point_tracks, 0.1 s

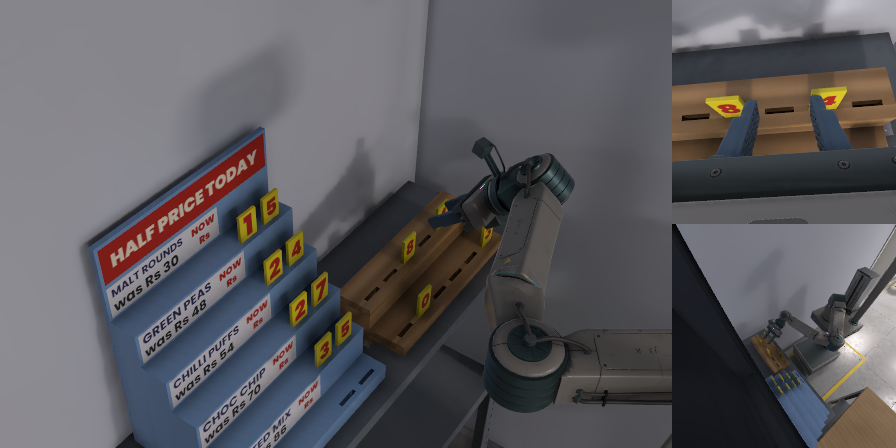R 190 -18 1530, -61 21 76, 59 -52 62, 46. Camera 1121, 0 -76 -65
0: (494.7, 196.4, 1.438)
1: (433.7, 222.3, 1.510)
2: (453.0, 203.1, 1.550)

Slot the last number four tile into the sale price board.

0: (500.8, 185.5, 1.466)
1: (440.6, 211.3, 1.537)
2: (459.4, 192.7, 1.578)
